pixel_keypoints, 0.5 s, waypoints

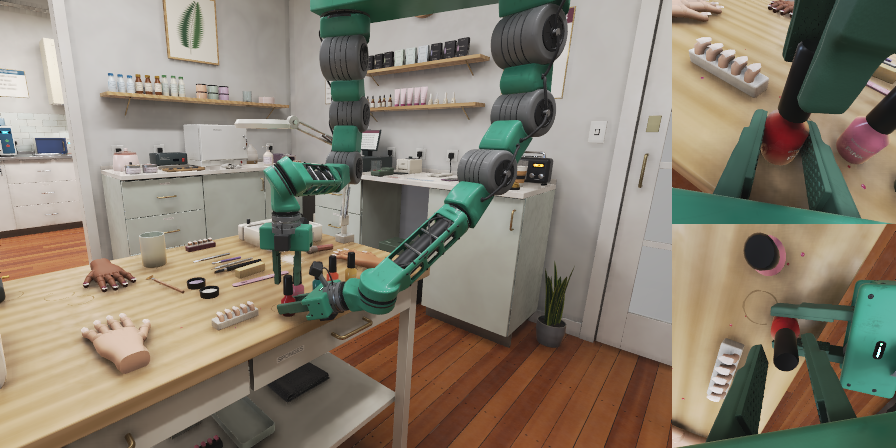R -113 139 855, -1 97 24, 99 4 -12, 34. L -125 194 873, -88 22 42, 37 -22 90, 33. Base. Camera 1174, 1 -97 -24

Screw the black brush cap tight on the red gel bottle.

R450513500444586499458588502 L490610500451614495442626505 B500500500
